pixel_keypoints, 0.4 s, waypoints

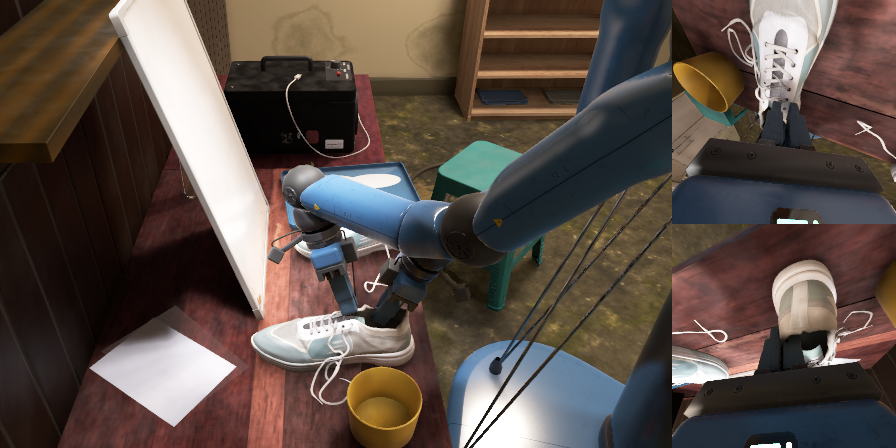R 81 163 1067, -43 70 57, -13 58 -80, 8. L 22 141 1040, 33 90 28, 6 -31 95, 10. Base. Camera 825, 1 -80 -60

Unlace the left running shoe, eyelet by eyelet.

R577570503544628500543640506 L483531503505616503505628503 B500500500
